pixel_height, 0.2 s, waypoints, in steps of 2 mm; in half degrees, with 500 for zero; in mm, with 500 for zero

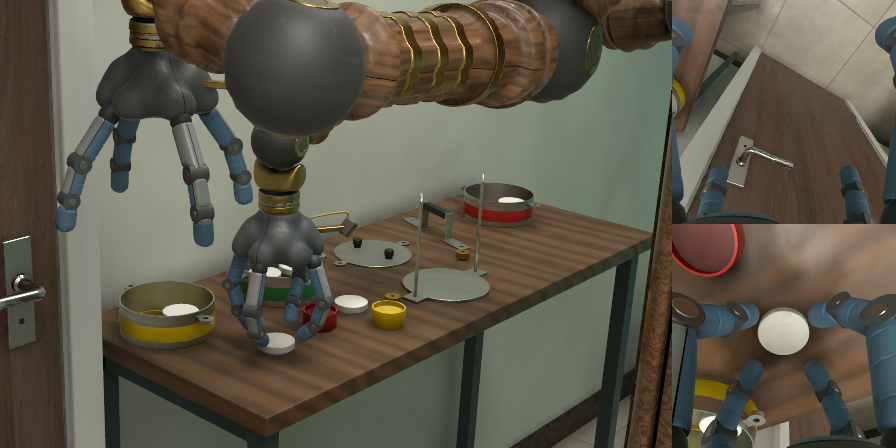R -62 671 1536, 1 100 0, -41 1 -91, 70, tips 0 -45 179, 44 0 178, -1 45 179, -45 0 179. L -188 389 1221, 0 100 0, 56 0 -83, 195, tips 0 110 179, 110 0 179, 0 -110 179, -110 0 179. Camera 711, 1 32 95, 100 -4 0

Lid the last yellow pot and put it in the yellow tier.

R276335011499500500487t500509500i493500501m501492500r509500500 L158203161i500500500r500500500
